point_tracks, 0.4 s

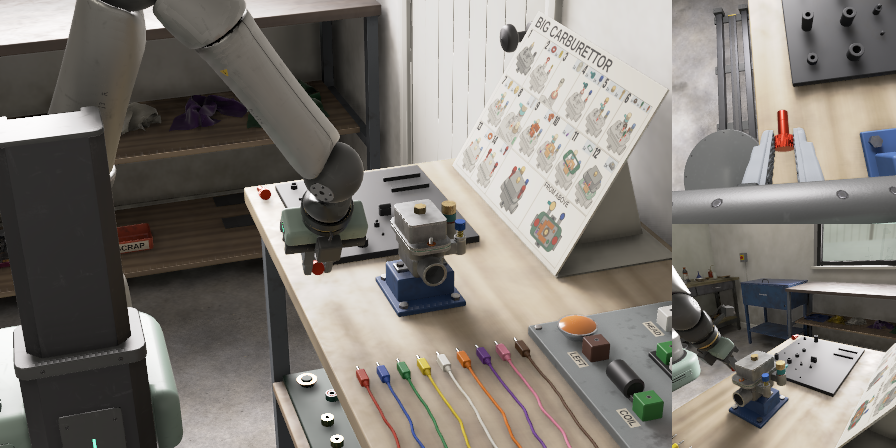R -27 57 1597, -10 55 83, 97 -11 20, 18. Camera 1649, -3 -90 -44
0: (324.3, 216.3, 1.498)
1: (303.3, 264.6, 1.593)
2: (329.3, 261.4, 1.601)

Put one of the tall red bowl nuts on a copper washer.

0: (336.7, 164.8, 1.508)
1: (320.8, 233.8, 1.582)
2: (344.5, 232.0, 1.587)
